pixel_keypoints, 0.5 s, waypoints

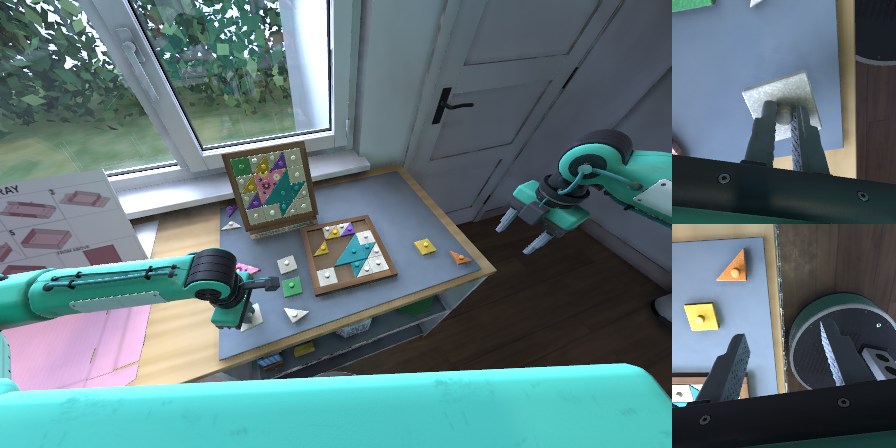R 415 31 517, 0 66 75, 43 67 -60, 60. L -218 226 557, 0 66 75, -4 75 -66, 13. Base. Head -2 49. Camera 1402, 0 -66 -75

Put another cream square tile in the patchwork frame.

R715460502 L453560587462600581458590565 B500500500 E500500
